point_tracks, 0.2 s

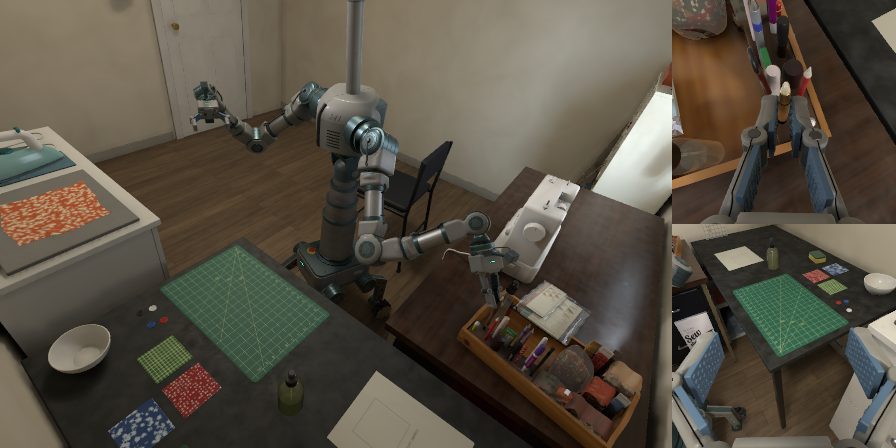R -434 -337 1243, 32 76 -57, -93 14 -34, 96. L 430 211 963, 18 98 -8, -93 15 -34, 9. Base. Camera 864, 10 -78 -62
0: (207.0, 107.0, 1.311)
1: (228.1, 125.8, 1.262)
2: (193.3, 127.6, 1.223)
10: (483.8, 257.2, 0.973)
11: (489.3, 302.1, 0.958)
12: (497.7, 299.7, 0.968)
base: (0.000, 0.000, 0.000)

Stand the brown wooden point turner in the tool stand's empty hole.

0: (207.0, 107.0, 1.311)
1: (228.1, 125.8, 1.262)
2: (193.3, 127.5, 1.223)
10: (483.1, 258.3, 0.975)
11: (490.0, 302.7, 0.961)
12: (495.7, 301.1, 0.968)
